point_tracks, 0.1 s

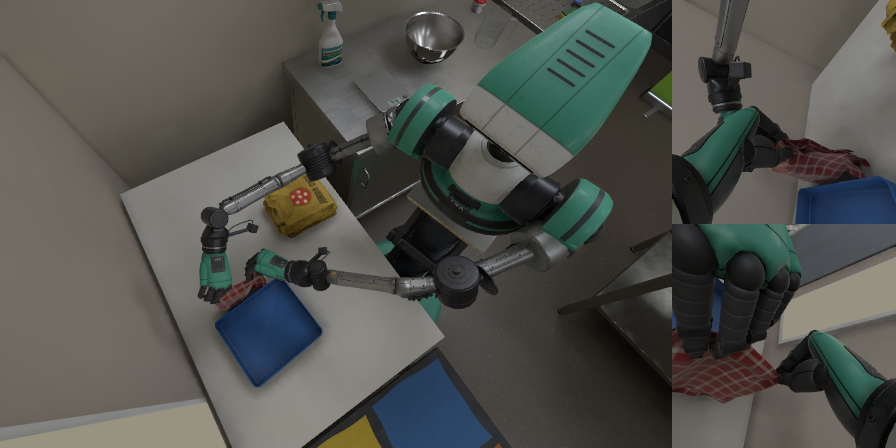R -325 193 893, -39 70 61, 42 72 -55, 0, tips 8 40 125, 18 49 125, 3 53 128, -13 47 121, -27 49 109. L -234 137 951, -65 45 62, 67 71 19, 0, tips 14 -41 125, 19 -54 127, 3 -51 127, -13 -48 122, -28 -49 109. Base. Camera 1916, 5 -43 -90
0: (223.9, 266.8, 0.820)
1: (215.1, 290.8, 0.899)
2: (216.7, 296.9, 0.887)
3: (0.008, 0.040, 0.125)
4: (0.018, 0.049, 0.125)
5: (0.003, 0.053, 0.128)
6: (-0.013, 0.047, 0.121)
7: (-0.027, 0.049, 0.109)
10: (276.7, 253.9, 0.877)
11: (257.0, 272.4, 0.953)
12: (252.0, 267.7, 0.949)
13: (0.014, -0.041, 0.125)
14: (0.019, -0.054, 0.127)
15: (0.003, -0.051, 0.127)
16: (-0.013, -0.048, 0.122)
17: (-0.028, -0.049, 0.109)
base: (0.000, 0.000, 0.000)

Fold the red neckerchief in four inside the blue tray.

0: (226.4, 270.4, 0.820)
1: (217.2, 294.1, 0.898)
2: (218.9, 300.3, 0.887)
3: (0.018, 0.067, 0.114)
4: (0.019, 0.036, 0.119)
5: (0.005, 0.042, 0.122)
6: (-0.013, 0.046, 0.121)
10: (278.7, 258.2, 0.873)
11: (259.0, 275.7, 0.951)
12: (254.2, 270.9, 0.947)
13: (0.017, -0.068, 0.114)
14: (0.019, -0.038, 0.120)
15: (0.005, -0.041, 0.122)
16: (-0.013, -0.047, 0.122)
17: (-0.027, -0.049, 0.109)
